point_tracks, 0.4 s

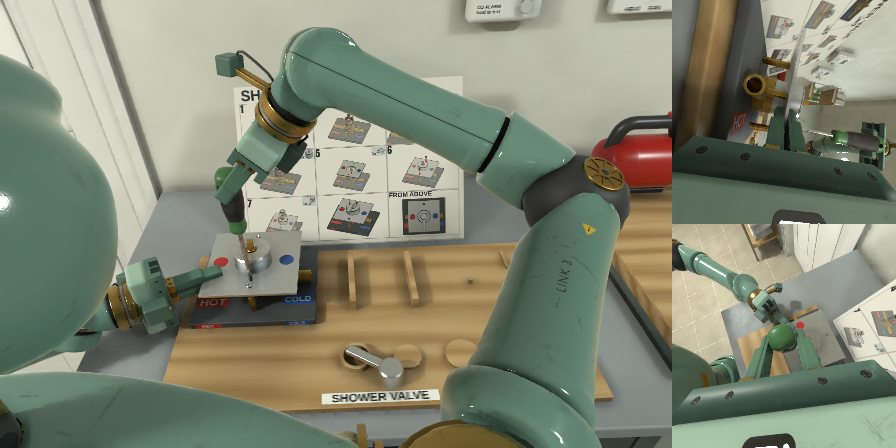R -138 -52 624, -58 55 60, 20 -62 76, 32. L -193 82 756, 90 -30 31, -5 -78 -62, 4. Base. Camera 599, -5 -78 -62
0: (277.0, 122.4, 0.552)
1: (223.1, 195.2, 0.605)
2: (237.4, 173.0, 0.644)
10: (136.1, 300.9, 0.718)
11: (212.3, 269.1, 0.748)
12: (215.3, 279.7, 0.763)
base: (0.000, 0.000, 0.000)

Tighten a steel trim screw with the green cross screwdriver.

0: (276.0, 122.4, 0.542)
1: (225.9, 189.2, 0.606)
2: (231.5, 180.5, 0.621)
10: (136.1, 300.6, 0.717)
11: (212.6, 269.7, 0.749)
12: (215.2, 278.7, 0.761)
